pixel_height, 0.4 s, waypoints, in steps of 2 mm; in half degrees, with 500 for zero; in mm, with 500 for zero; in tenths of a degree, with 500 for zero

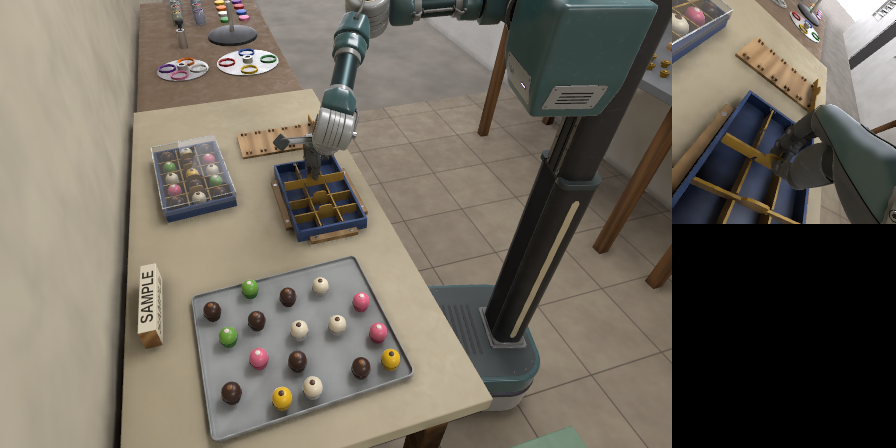R -49 647 876, -1 100 8, -28 -8 96, 0, tips 15 38 125, 24 51 126, 6 52 126, -10 42 56, -22 42 51. Base. Camera 1559, 0 68 73, 100 0 0

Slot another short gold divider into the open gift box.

R313179445500500500500t502514495i498493497m499494496r500500500l501498501 B501499500
